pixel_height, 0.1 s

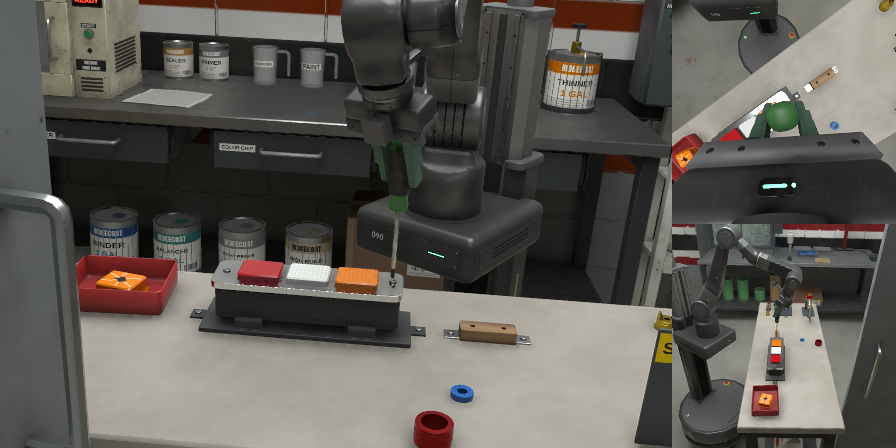R 101 307 1005, 23 92 33, 82 0 -57, 32. Base. Camera 546, 2 36 93, 100 -5 0

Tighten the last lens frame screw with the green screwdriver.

R400175235500495500490 B500500500
